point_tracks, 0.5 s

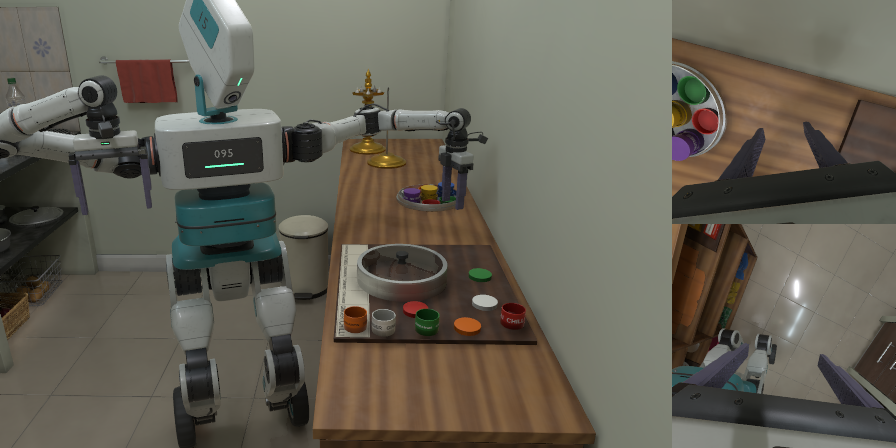R -502 -43 1347, 1 92 38, -96 11 -24, 128. L 367 -72 1848, 1 92 38, 35 35 -87, 71. Base. Camera 1491, -1 -92 -38
0: (107.6, 153.7, 1.301)
1: (149.7, 201.0, 1.365)
2: (81.7, 207.9, 1.329)
10: (454.2, 163.5, 1.803)
11: (459.4, 205.0, 1.809)
12: (444.4, 195.7, 1.888)
base: (0.000, 0.000, 0.000)

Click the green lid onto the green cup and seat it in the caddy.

0: (107.7, 153.3, 1.302)
1: (149.7, 200.6, 1.366)
2: (81.7, 207.5, 1.330)
10: (453.9, 163.5, 1.804)
11: (459.0, 204.9, 1.810)
12: (444.0, 195.6, 1.889)
base: (0.027, 0.000, -0.002)
